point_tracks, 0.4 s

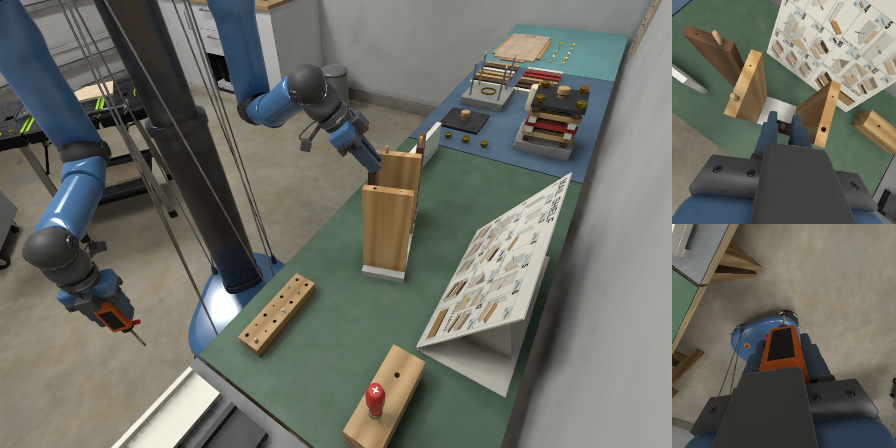R -487 202 775, 7 71 70, -95 26 -17, 46. L 85 -137 788, 64 60 48, -11 69 -71, 20. Base. Camera 1557, -7 -71 -70
0: (83.8, 282.1, 0.691)
1: (130.4, 309.7, 0.781)
2: (98.7, 318.7, 0.769)
10: (338.9, 122.6, 0.731)
11: (372.5, 167.0, 0.774)
12: (373.2, 156.9, 0.803)
base: (0.000, 0.000, 0.000)

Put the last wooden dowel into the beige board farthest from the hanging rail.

0: (83.4, 281.7, 0.691)
1: (127.8, 310.0, 0.779)
2: (100.7, 317.8, 0.770)
10: (322.5, 121.9, 0.704)
11: (356.3, 170.4, 0.743)
12: (360.0, 159.6, 0.770)
